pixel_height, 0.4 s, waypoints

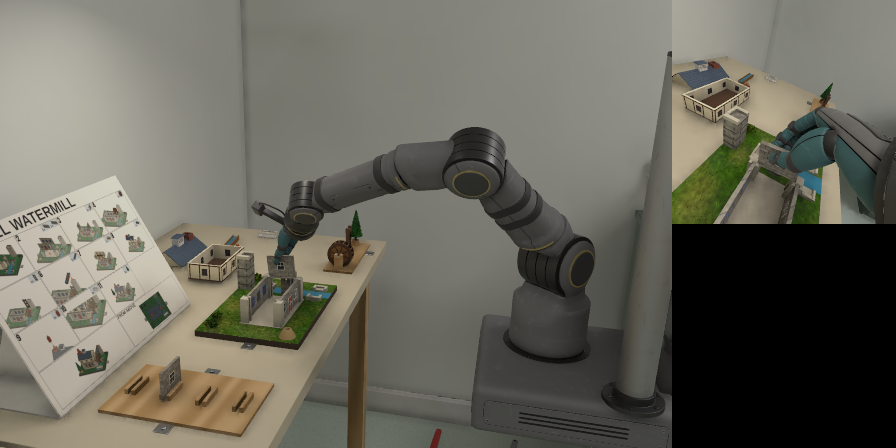R -113 464 1242, -43 89 16, 26 -4 96, 2, tips 13 33 105, 20 48 105, 5 48 105. Base. Camera 566, 0 30 95, 100 -1 0

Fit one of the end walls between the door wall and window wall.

R279259098501500505498t500505499i500499500m500499500 B500500500
